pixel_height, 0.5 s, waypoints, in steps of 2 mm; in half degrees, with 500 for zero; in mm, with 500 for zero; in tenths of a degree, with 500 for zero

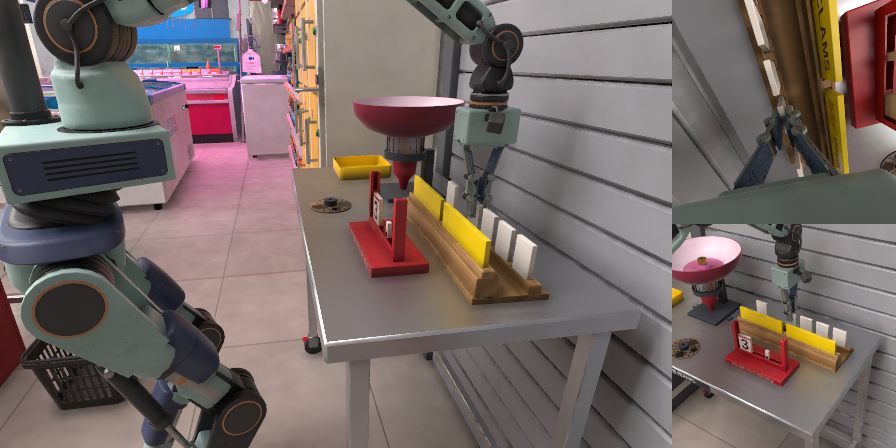R 265 263 739, 0 100 0, -99 0 -11, 7. Base. Camera 1076, 0 37 93, 100 1 0

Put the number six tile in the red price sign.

R476185426500514500493 B500500500
